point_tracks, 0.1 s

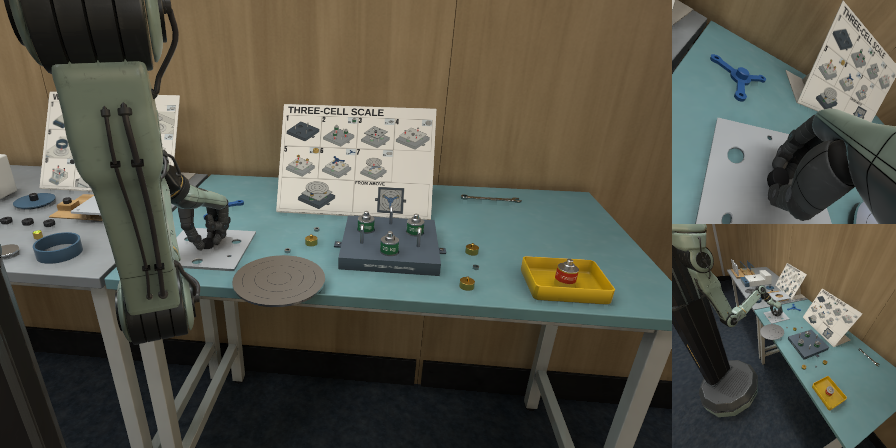R -302 36 1136, 3 88 47, 60 -39 70, 18, tips 20 36 148, 31 74 150, 8 73 149, -13 49 72. Base. Camera 1405, 0 -90 -44
0: (197.9, 191.6, 1.079)
1: (199.5, 241.7, 1.122)
2: (212.4, 235.0, 1.149)
3: (0.020, 0.036, 0.148)
4: (0.031, 0.074, 0.150)
5: (0.008, 0.073, 0.149)
6: (-0.013, 0.049, 0.072)
base: (0.000, 0.000, 0.000)

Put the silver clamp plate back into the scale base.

0: (197.6, 189.1, 1.077)
1: (201.8, 238.1, 1.125)
2: (209.6, 234.1, 1.141)
3: (0.023, 0.066, 0.137)
4: (0.028, 0.057, 0.144)
5: (0.007, 0.059, 0.143)
6: (-0.013, 0.050, 0.069)
